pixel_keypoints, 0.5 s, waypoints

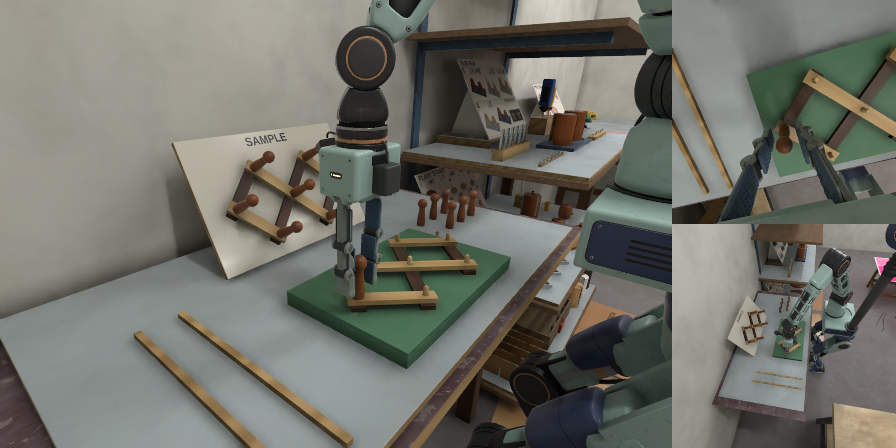R 31 71 550, 0 93 36, 66 -27 70, 38. Base. Camera 1073, 0 -93 -36

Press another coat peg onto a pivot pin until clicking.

R524378453 B500500500
